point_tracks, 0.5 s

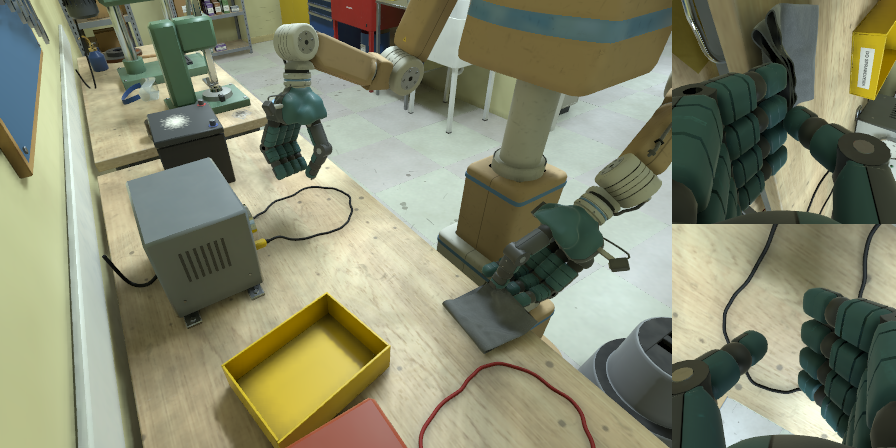R -83 -136 930, 0 92 40, -86 -20 47, 30, tips 0 -29 180, 43 26 183, 14 26 183, -14 26 183, -43 26 183. L 322 105 745, -70 68 21, -62 -44 -65, 0, tips 0 13 182, 43 -8 184, 14 -8 184, -14 -8 184, -43 -8 184. Camera 1514, -6 -78 -63
0: (297.7, 113.1, 0.882)
1: (308.5, 166.9, 0.919)
2: (291.2, 164.0, 0.942)
3: (0.000, -0.029, 0.180)
4: (0.043, 0.026, 0.183)
5: (0.014, 0.026, 0.183)
6: (-0.014, 0.026, 0.183)
7: (-0.043, 0.026, 0.183)
10: (557.9, 235.9, 0.720)
11: (503.9, 276.8, 0.738)
12: (507.4, 280.5, 0.751)
13: (0.000, 0.013, 0.182)
14: (0.043, -0.008, 0.184)
15: (0.014, -0.008, 0.184)
16: (-0.014, -0.008, 0.184)
17: (-0.043, -0.008, 0.184)

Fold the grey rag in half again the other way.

0: (297.6, 113.2, 0.882)
1: (308.5, 167.0, 0.918)
2: (291.1, 164.1, 0.942)
3: (0.000, -0.030, 0.180)
4: (0.043, 0.027, 0.183)
5: (0.014, 0.027, 0.183)
6: (-0.014, 0.027, 0.183)
7: (-0.043, 0.027, 0.183)
10: (556.5, 233.4, 0.710)
11: (502.3, 275.7, 0.731)
12: (506.2, 279.2, 0.744)
13: (0.000, 0.002, 0.177)
14: (0.043, -0.004, 0.183)
15: (0.014, -0.004, 0.183)
16: (-0.014, -0.004, 0.183)
17: (-0.043, -0.004, 0.183)
